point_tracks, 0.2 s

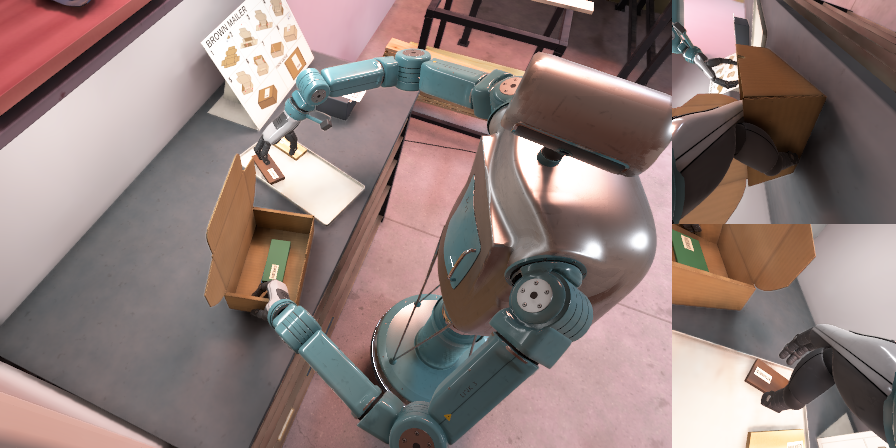R -158 -190 1162, -7 51 85, -90 33 -28, 59, tips 15 9 124, 22 84 125, 4 84 126. L -186 193 984, -69 36 62, -9 82 -57, 4, tips 15 -33 124, 22 -51 125, 5 -52 125. Base. Camera 957, 5 -55 -83
0: (275.8, 123.4, 1.059)
1: (291.3, 150.3, 1.172)
2: (264.5, 158.6, 1.151)
3: (0.015, 0.009, 0.124)
4: (0.022, 0.084, 0.125)
5: (0.004, 0.084, 0.126)
10: (287.6, 291.7, 0.910)
11: (254.8, 309.7, 0.978)
12: (256.8, 300.3, 0.991)
13: (0.015, -0.033, 0.124)
14: (0.022, -0.051, 0.125)
15: (0.005, -0.052, 0.125)
base: (0.000, 0.000, 0.000)

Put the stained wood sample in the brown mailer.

0: (265.6, 123.3, 1.091)
1: (280.8, 148.8, 1.206)
2: (255.4, 158.3, 1.181)
4: (0.022, 0.083, 0.125)
10: (287.6, 291.9, 0.910)
11: (254.9, 309.0, 0.979)
12: (256.6, 301.1, 0.991)
13: (0.018, -0.060, 0.113)
14: (0.019, -0.033, 0.116)
15: (0.004, -0.047, 0.122)
